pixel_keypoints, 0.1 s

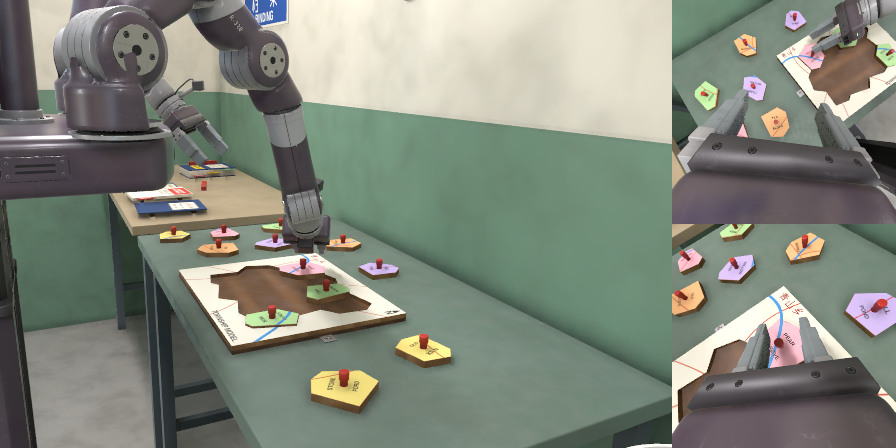R -58 49 1252, 1 38 92, 100 4 -3, 43. L -294 -166 1341, 66 75 9, -29 36 -89, 94. Base. Camera 431, 2 -97 -25

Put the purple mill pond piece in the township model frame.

R486497500476528501504529499 L341336500363403500387385500 B500500500
